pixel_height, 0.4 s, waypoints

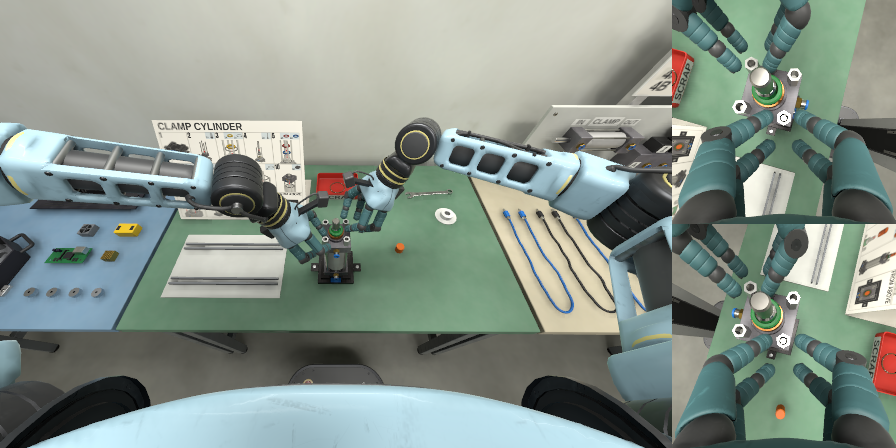R 41 430 315, -44 89 -11, -25 -1 97, 22, tips 19 -19 131, 19 19 131, -19 18 131, -19 -18 131. L -41 431 258, 44 89 11, 25 0 -97, 21, tips 19 18 131, 19 -19 131, -19 -17 131, -19 17 131. Base. Head 0 54. Camera 619, 0 81 58, 100 0 0

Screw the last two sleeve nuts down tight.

R348215189500402499501t500500500i500500500m500501500r500499500 L321247187500402500501t500502501i500500500m500499500r500502500 B500500500
